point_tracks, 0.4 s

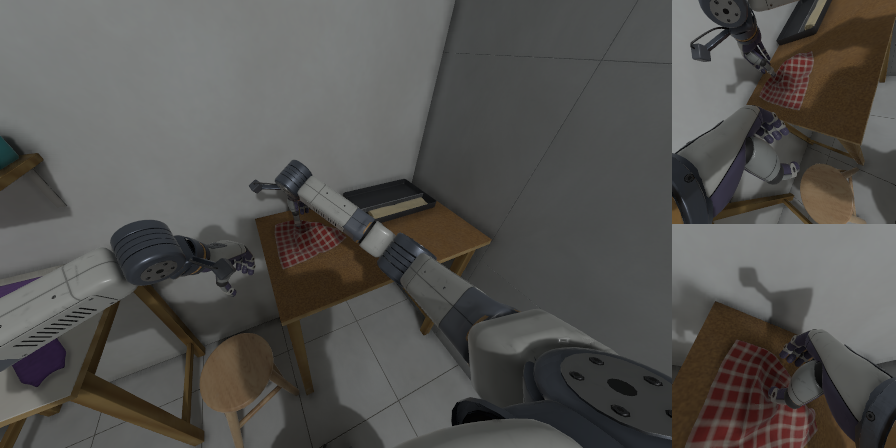R -125 -23 748, 0 77 63, -8 -63 77, 50, tips 15 15 124, 21 79 126, 4 79 125, -12 80 122, -27 82 109. L -221 129 518, 1 77 63, -28 61 -74, 46, tips 15 -16 124, 21 -77 126, 4 -77 125, -13 -78 122, -28 -79 109. Camera 520, 0 -77 -63
0: (293.3, 184.3, 0.672)
1: (296.9, 222.6, 0.721)
2: (297.9, 209.9, 0.775)
3: (0.015, 0.015, 0.124)
4: (0.021, 0.079, 0.126)
5: (0.004, 0.079, 0.125)
6: (-0.012, 0.080, 0.122)
7: (-0.027, 0.082, 0.109)
10: (222.6, 241.6, 0.442)
11: (230.6, 290.8, 0.494)
12: (247.6, 268.1, 0.543)
13: (0.015, -0.016, 0.124)
14: (0.021, -0.077, 0.126)
15: (0.004, -0.077, 0.125)
16: (-0.013, -0.078, 0.122)
17: (-0.028, -0.079, 0.109)

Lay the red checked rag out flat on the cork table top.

0: (317.4, 179.2, 0.659)
1: (322.8, 218.1, 0.710)
2: (315.7, 206.5, 0.760)
6: (-0.013, 0.079, 0.122)
10: (222.8, 241.5, 0.442)
11: (230.8, 290.7, 0.494)
12: (247.7, 268.1, 0.543)
14: (0.021, -0.076, 0.126)
16: (-0.012, -0.078, 0.122)
17: (-0.028, -0.079, 0.110)
